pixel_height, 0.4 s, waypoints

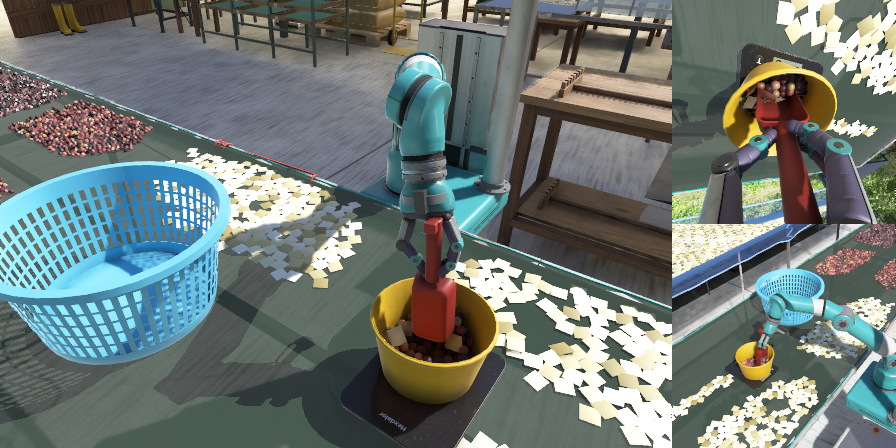R 130 437 550, 11 93 -35, 92 -22 -31, 11, tips 0 -13 121, 10 9 122, -10 15 122. Camera 608, -1 55 83, 100 2 0

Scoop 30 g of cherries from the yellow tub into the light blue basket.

R430266175506560469489t500520490i500493497m500479490
